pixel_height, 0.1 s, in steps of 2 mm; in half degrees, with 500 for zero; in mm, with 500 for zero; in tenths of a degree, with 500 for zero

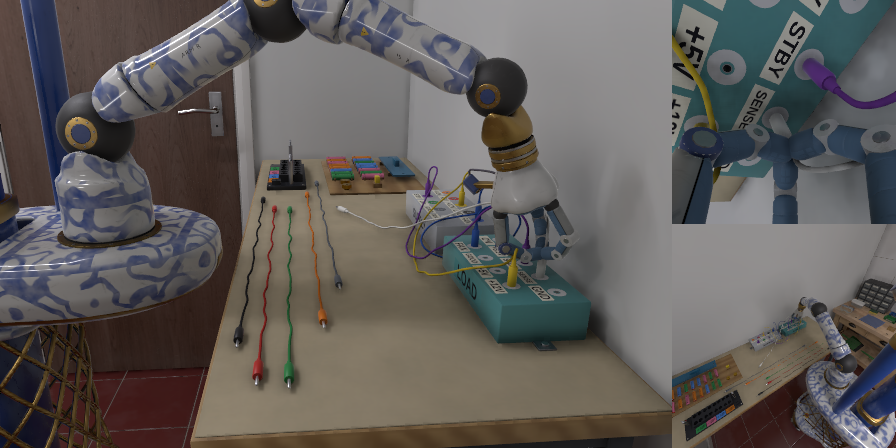R 290 282 703, 35 94 3, 93 -35 8, 0, tips 0 -1 129, 8 7 129, -8 6 129. Base. Camera 1215, 0 31 95, 100 0 0

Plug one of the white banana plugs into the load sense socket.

R542259466500500501510t500487503i505501503m495501503 B500500500
